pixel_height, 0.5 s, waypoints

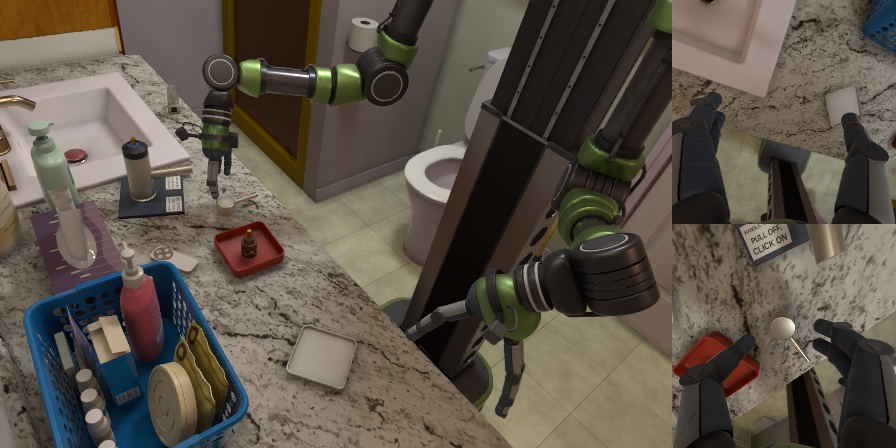R -181 688 867, 0 100 5, 2 -5 100, 64, tips 0 -41 145, 12 40 146, -12 40 146. L 242 561 352, -27 94 -21, -78 -9 62, 126, tips 0 75 145, 12 -74 147, -12 -74 147. Base. Camera 776, 9 67 74, 99 -13 0

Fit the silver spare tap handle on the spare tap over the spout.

R226193052500500500501t500499500i500501500m500501500 L457365215 B500500500
